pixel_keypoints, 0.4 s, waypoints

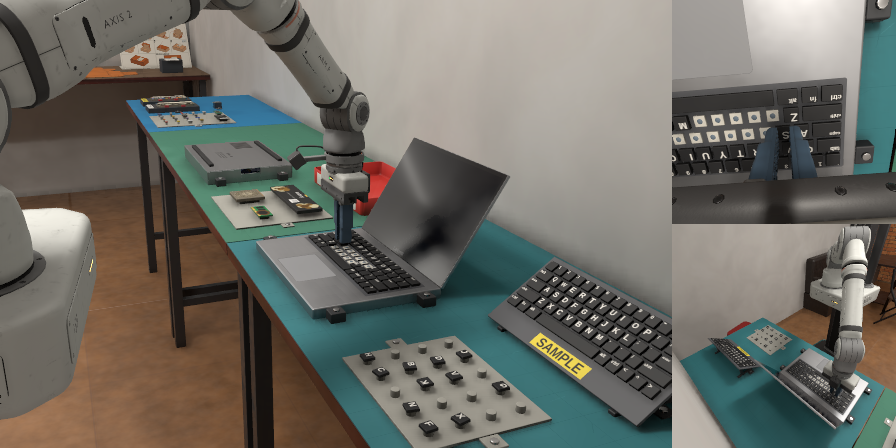R 13 19 1242, -1 95 31, -37 -29 88, 11. Base. Camera 1256, 1 -95 -32

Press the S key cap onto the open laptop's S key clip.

R507418500509517503504511497 B500500500
